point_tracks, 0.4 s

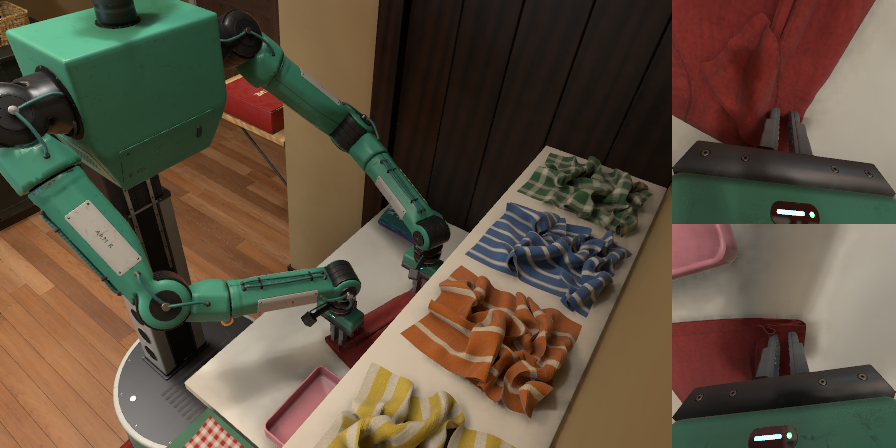R 7 282 1224, -2 76 66, -75 -45 49, 12. L 229 180 1350, -3 76 65, -77 -43 47, 12. Base. Camera 1812, 3 -75 -66
0: (339.3, 305.5, 1.146)
1: (342.8, 340.4, 1.216)
2: (333.0, 333.1, 1.232)
10: (425.0, 257.8, 1.271)
11: (413.7, 286.1, 1.357)
12: (423.7, 291.9, 1.342)
base: (0.000, 0.000, 0.000)

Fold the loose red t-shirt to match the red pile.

0: (334.6, 305.6, 1.149)
1: (338.7, 340.3, 1.220)
2: (328.5, 333.5, 1.235)
10: (416.9, 254.4, 1.283)
11: (406.0, 282.7, 1.369)
12: (416.1, 288.1, 1.355)
